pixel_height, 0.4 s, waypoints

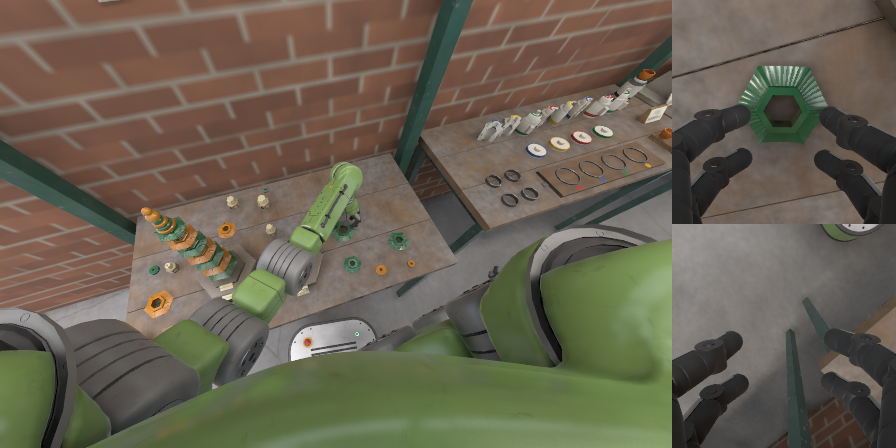R 477 638 143, 0 100 0, -89 0 46, 57, tips 18 -37 146, 18 36 147, -18 36 146, -18 -36 147. L 27 748 425, 0 100 -1, -100 0 -4, 48, tips 19 32 146, 18 -32 146, -18 -32 146, -18 32 146. Base. Camera 831, 0 87 49, 100 0 0

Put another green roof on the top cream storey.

R506289193500500500501i500500500m500501500r500499500 L342225048502500498500t500500500i500500500m500500500r500501500 B500500500
